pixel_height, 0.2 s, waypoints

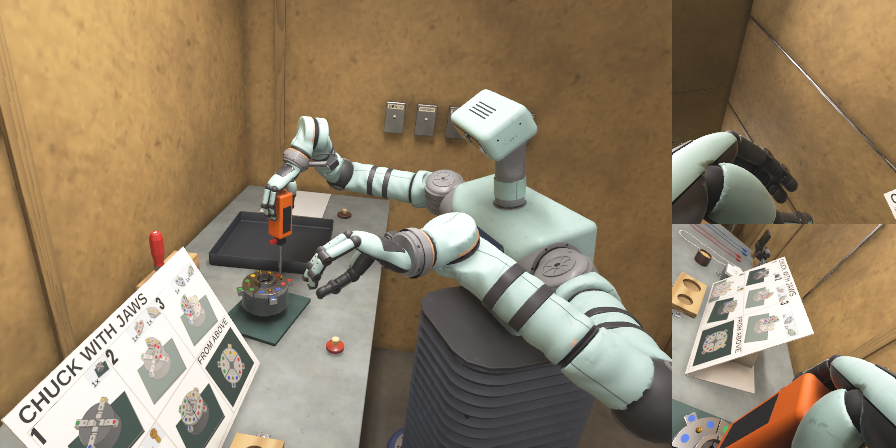R -108 407 934, -5 100 -7, -69 -8 -72, 35, tips 10 8 104, 19 55 106, 8 56 106. L -4 293 466, -75 58 -33, 45 81 38, 20, tips 13 -23 105, 17 -56 105, 3 -55 105. Base. Camera 678, 2 41 91, 100 -6 0

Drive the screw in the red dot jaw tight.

R278212273500500500485t504542487i498472487m497480490 L318283385500500500501t500500500 B500500500
